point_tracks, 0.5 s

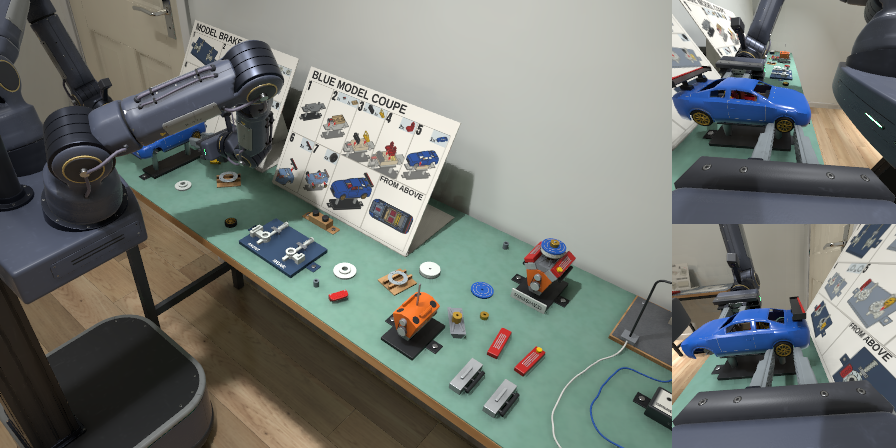R -353 -219 1471, -72 -20 67, 67 -45 59, 27. L -511 -212 1461, 71 61 -34, -68 45 -58, 27. Base. Camera 807, 1 -79 -62
0: (226.0, 143.3, 1.391)
1: (191.3, 141.7, 1.457)
2: (206.0, 135.2, 1.485)
10: (109.7, 115.1, 1.502)
11: (128.4, 144.1, 1.447)
12: (144.4, 137.4, 1.474)
base: (0.000, 0.000, 0.000)

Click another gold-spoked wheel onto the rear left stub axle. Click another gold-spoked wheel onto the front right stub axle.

0: (226.3, 143.4, 1.390)
1: (189.1, 142.8, 1.452)
2: (208.6, 134.3, 1.488)
10: (109.6, 115.0, 1.502)
11: (125.7, 145.0, 1.443)
12: (146.8, 136.1, 1.479)
